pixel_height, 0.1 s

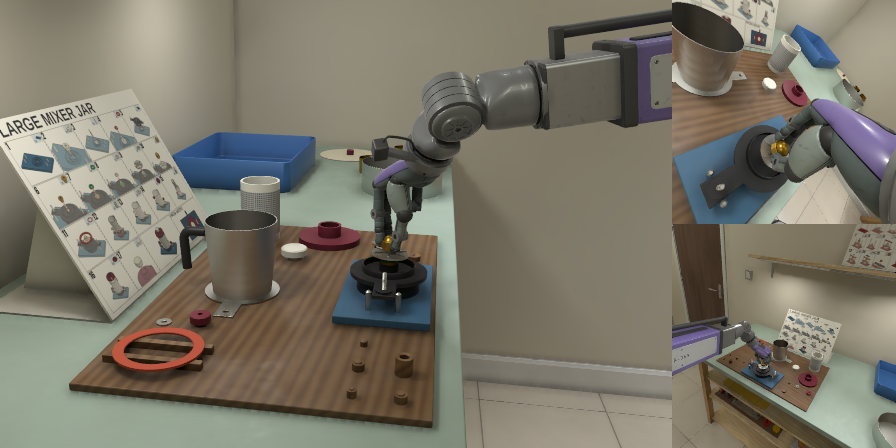R 84 307 921, -2 100 -2, -36 1 93, 19, tips 15 30 121, 23 63 123, 6 66 122, -8 28 65, -17 31 57. Base. Camera 406, 1 30 95, 100 -2 0

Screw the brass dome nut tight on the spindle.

R388238100502553499485t503515495i499492498m500491497r500500499l500500501 B500500500
